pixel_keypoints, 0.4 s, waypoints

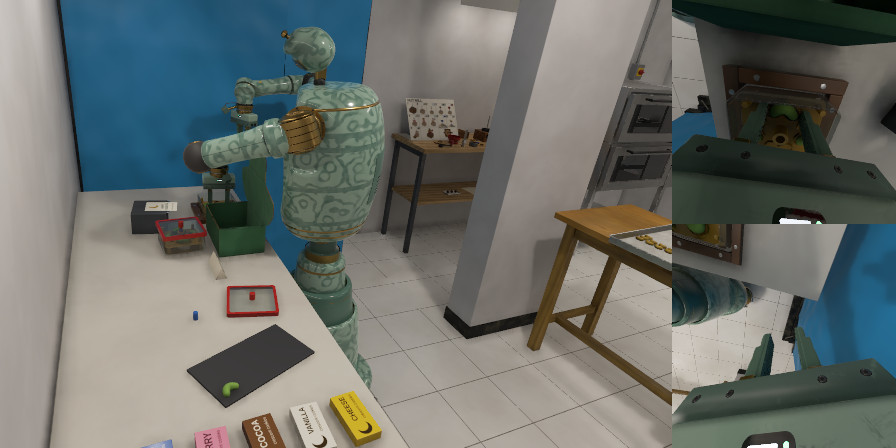R -380 -337 1900, -11 91 40, -78 -33 53, 31. L -431 -67 1704, -10 91 40, -94 4 -34, 46. Base. Camera 715, 10 -91 -40

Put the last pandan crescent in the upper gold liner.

R408332500 L382404481373452482391451483 B500500500
